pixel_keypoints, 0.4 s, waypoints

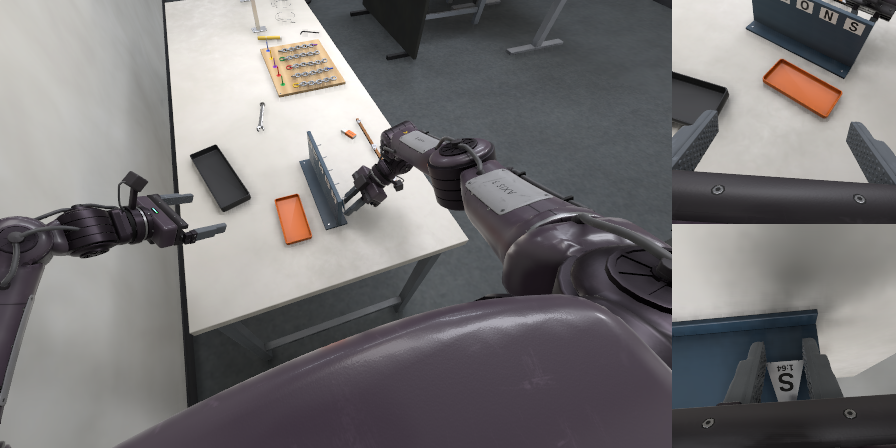R 30 -51 862, -67 59 46, 34 79 -51, 31. L -294 -24 638, 51 -18 84, 76 56 -33, 110. Camera 743, 0 -54 -84

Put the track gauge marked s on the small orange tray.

R544431500512461497517478503 L310496500385507500350459500
